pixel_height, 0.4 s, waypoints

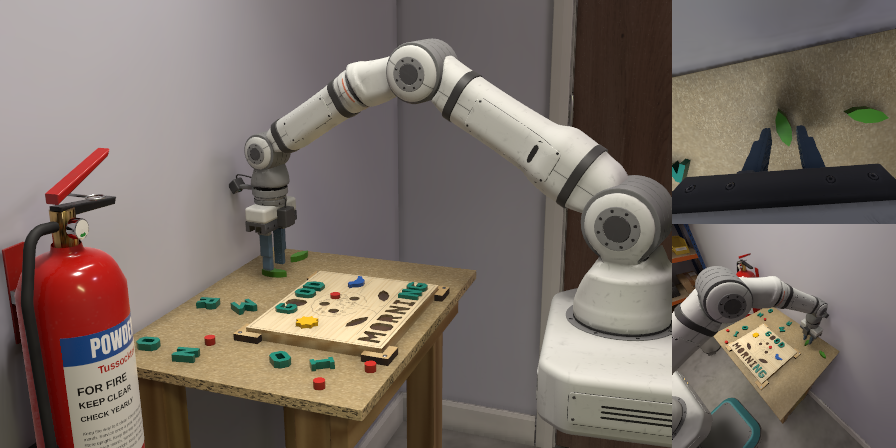R -140 547 1589, 0 100 0, 50 0 86, 30. Base. Camera 579, -1 29 96, 100 3 0

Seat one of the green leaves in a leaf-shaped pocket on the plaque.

R273266019500500500500 B500500500
